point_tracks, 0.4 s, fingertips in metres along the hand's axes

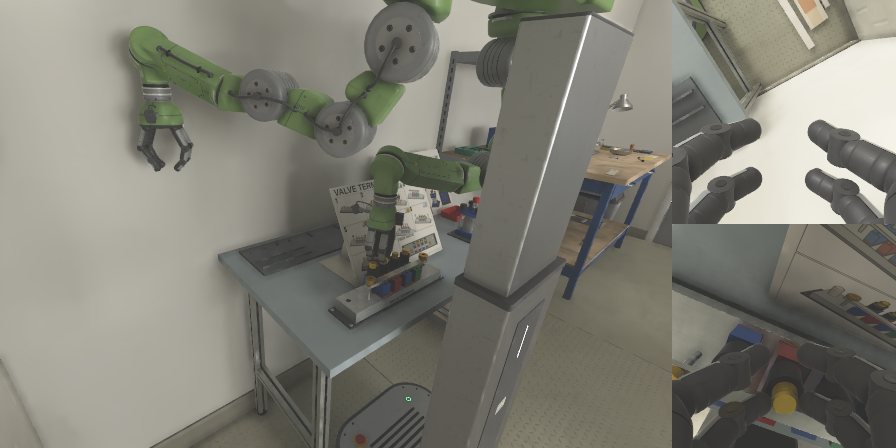R 118 87 904, -4 92 40, 43 -34 84, 16, tips 19 -16 147, 18 16 147, -18 18 146, -18 -17 147. L -418 -150 826, -4 91 40, -99 3 -16, 30, tips 19 23 147, 18 -23 147, -18 -23 146, -18 23 147. Base. Camera 551, 4 -92 -40
0: (382.4, 214.2, 0.856)
1: (375.9, 257.6, 0.889)
2: (380.1, 252.1, 0.919)
3 thumb: (0.019, -0.016, 0.147)
4 index: (0.018, 0.016, 0.147)
5 middle: (-0.018, 0.018, 0.146)
6 ring: (-0.018, -0.017, 0.147)
10: (159.8, 112.7, 0.777)
11: (157.6, 163.0, 0.822)
12: (178.8, 163.0, 0.830)
13 thumb: (0.019, 0.023, 0.147)
14 index: (0.018, -0.023, 0.147)
15 middle: (-0.018, -0.023, 0.146)
16 ring: (-0.018, 0.023, 0.147)
base: (0.000, 0.000, 0.000)

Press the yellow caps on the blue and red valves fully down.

0: (382.4, 214.2, 0.856)
1: (376.9, 256.4, 0.895)
2: (379.2, 253.3, 0.912)
3 thumb: (0.019, -0.006, 0.143)
4 index: (0.018, 0.002, 0.141)
5 middle: (-0.018, 0.003, 0.141)
6 ring: (-0.018, -0.001, 0.141)
10: (159.9, 112.8, 0.777)
11: (157.8, 163.0, 0.822)
12: (178.7, 163.0, 0.830)
13 thumb: (0.019, 0.022, 0.147)
15 middle: (-0.018, -0.022, 0.145)
